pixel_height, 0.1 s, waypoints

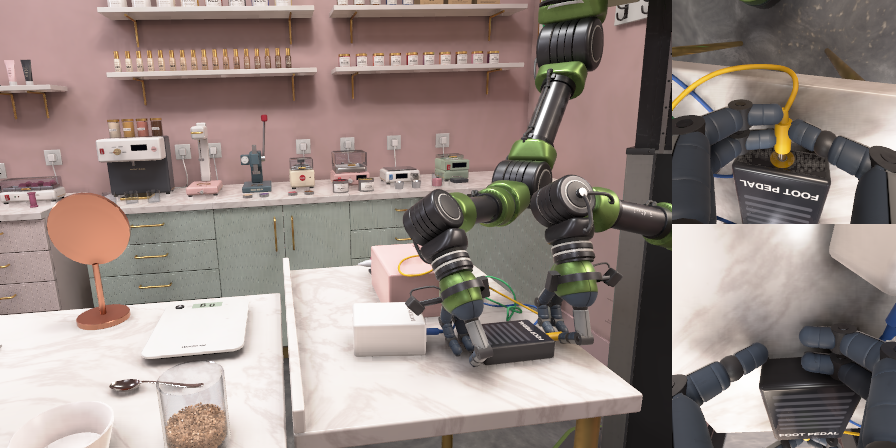R 202 397 679, 17 98 2, -17 0 99, 24, tips 0 -21 129, 12 20 131, -12 21 130. L 367 393 725, -3 98 17, 10 17 -98, 5, tips 0 11 127, 12 -9 130, -12 -12 131. Base. Camera 401, -1 24 97, 100 3 0

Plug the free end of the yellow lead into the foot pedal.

R471358003500500500501t500499500i500500500m500500501 L554338010500500500495t500488492i500511494m500513493 B500500500
